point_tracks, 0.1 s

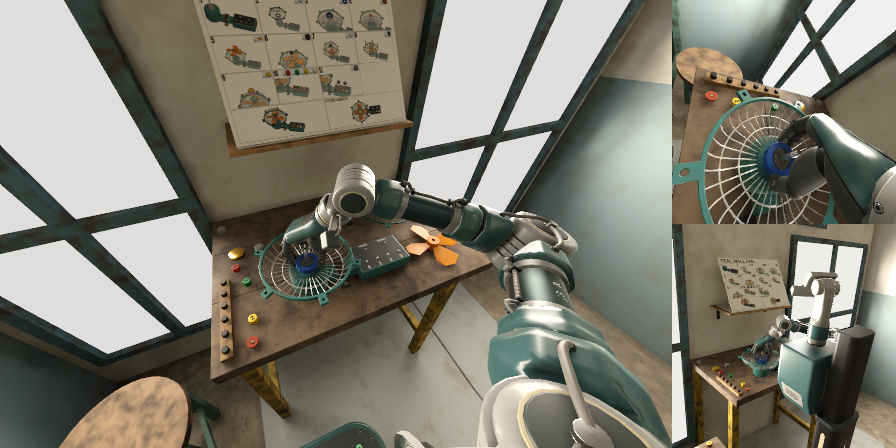R -68 86 521, 3 75 66, -97 -13 19, 45, tips 13 17 124, 24 76 125, 6 78 125, -9 40 61, -21 39 55. Base. Head -21 43. Camera 498, -2 -75 -66
0: (299.0, 220.5, 0.442)
1: (319.3, 262.1, 0.515)
2: (292.8, 257.6, 0.527)
3: (0.013, 0.017, 0.124)
4: (0.024, 0.076, 0.125)
5: (0.006, 0.078, 0.125)
6: (-0.009, 0.040, 0.061)
7: (-0.021, 0.039, 0.055)
base: (0.000, 0.000, 0.000)
head: (-0.364, 0.759)

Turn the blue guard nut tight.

0: (299.1, 220.6, 0.445)
1: (313.6, 265.0, 0.511)
2: (298.4, 254.6, 0.536)
3: (0.016, 0.030, 0.122)
4: (0.023, 0.071, 0.125)
5: (0.006, 0.071, 0.124)
6: (-0.009, 0.040, 0.059)
7: (-0.021, 0.039, 0.054)
base: (0.000, 0.000, 0.001)
